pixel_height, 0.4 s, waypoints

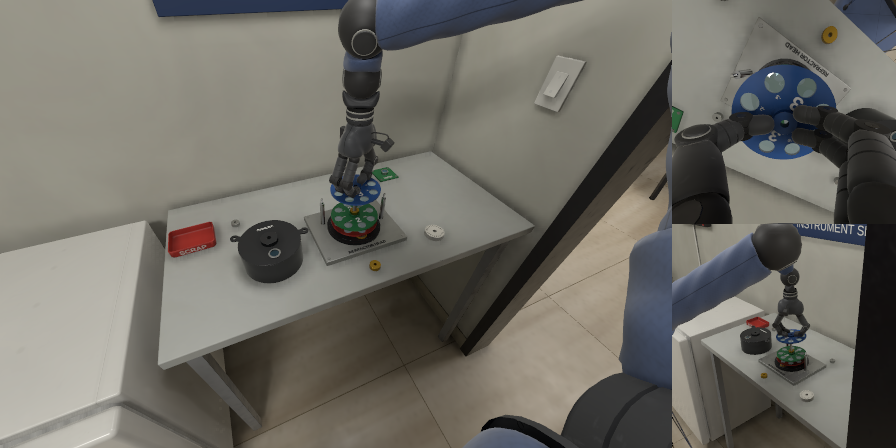R 52 415 590, 0 100 0, -61 0 -79, 21, tips 0 -23 158, 15 20 160, -15 21 160. Base. Head -13 43. Camera 569, 0 68 73, 100 0 0

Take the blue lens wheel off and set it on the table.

R369161220500500500485t500515492i500486492m500485492 B500500500
